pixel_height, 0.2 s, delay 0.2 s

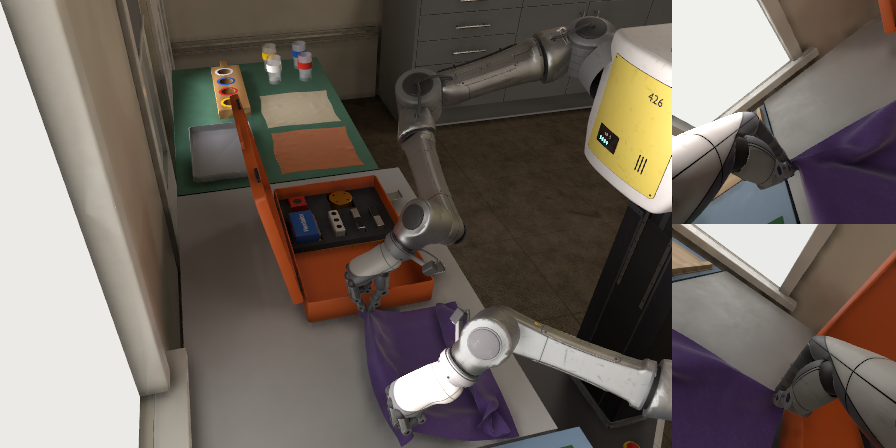R 63 866 823, 0 100 0, -99 0 -11, 0, tips 17 40 135, 19 53 134, 7 49 67, -11 47 60. L 124 865 555, 1 100 1, 97 -1 25, 0, tips 18 -47 134, 18 -58 135, 7 -49 68, -11 -47 60. Base. Camera 938, 0 62 79, 100 0 0

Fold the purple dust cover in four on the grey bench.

R364304075t503523491i503484492m500500500r500500500 L407419076t505461476i509540474m500501500r500500500
